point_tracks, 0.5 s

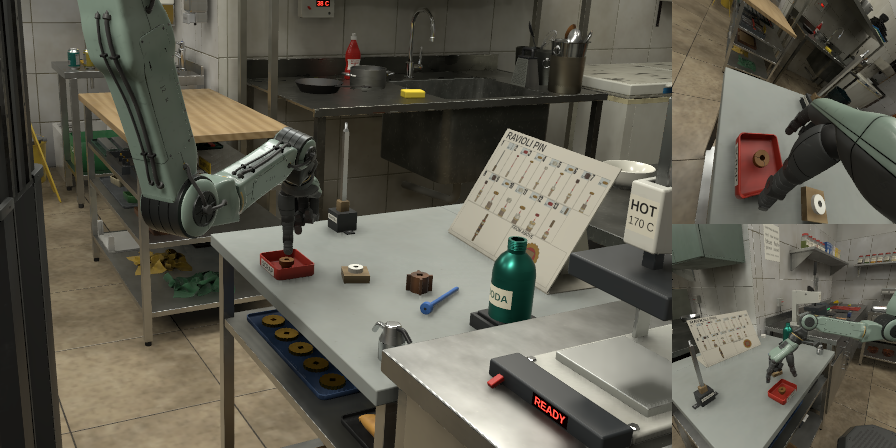R -92 27 1769, -3 94 34, 13 -34 93, 74, tips 20 -9 148, 20 114 150, 8 53 89, -13 48 80. Base. Camera 663, 4 -95 -31
0: (293.4, 182.7, 1.727)
1: (289.0, 243.2, 1.725)
2: (296.7, 228.0, 1.812)
3: (0.020, -0.009, 0.148)
4: (0.020, 0.114, 0.150)
5: (0.008, 0.053, 0.089)
6: (-0.013, 0.048, 0.080)
base: (0.000, 0.000, 0.000)

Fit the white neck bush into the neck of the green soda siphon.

0: (339.8, 191.6, 1.707)
1: (331.5, 249.9, 1.720)
2: (346.0, 239.5, 1.778)
3: (0.019, 0.008, 0.148)
4: (0.020, 0.095, 0.138)
